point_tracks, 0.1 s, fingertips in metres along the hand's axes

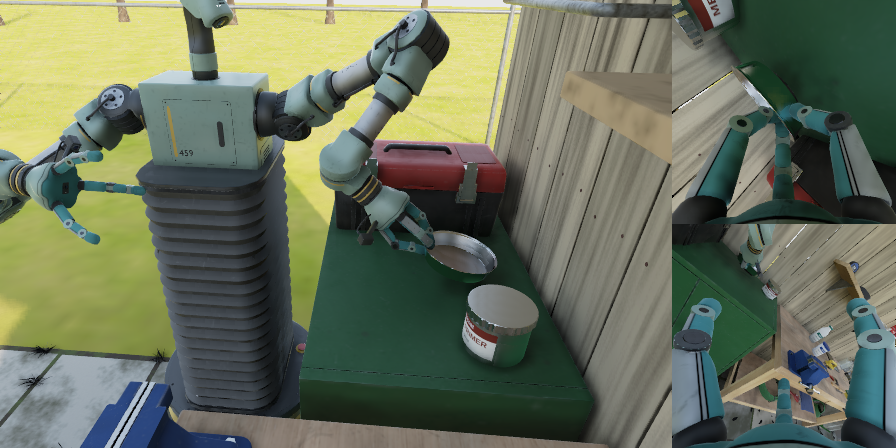R -404 -51 774, 97 18 -15, -18 18 -97, 142, tips 0 -82 147, 71 41 147, -71 41 147. L 184 39 884, 74 64 20, -64 60 47, 6, tips 0 16 147, 6 -5 147, -6 -5 147. Camera 543, 1 -88 -48
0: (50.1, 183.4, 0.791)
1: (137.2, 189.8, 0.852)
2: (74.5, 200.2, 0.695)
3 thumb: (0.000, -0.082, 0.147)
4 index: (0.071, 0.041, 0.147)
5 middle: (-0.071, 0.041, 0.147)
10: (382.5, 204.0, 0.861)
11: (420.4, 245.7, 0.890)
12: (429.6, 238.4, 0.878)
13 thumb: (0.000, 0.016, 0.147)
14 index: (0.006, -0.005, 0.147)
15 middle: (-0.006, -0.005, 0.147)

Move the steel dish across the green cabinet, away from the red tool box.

0: (50.0, 183.6, 0.791)
1: (137.1, 190.0, 0.852)
2: (74.3, 200.3, 0.695)
10: (353.6, 205.3, 0.843)
11: (391.5, 250.8, 0.866)
12: (398.9, 245.7, 0.855)
13 thumb: (0.000, 0.007, 0.144)
14 index: (-0.001, 0.001, 0.142)
15 middle: (0.002, 0.001, 0.142)
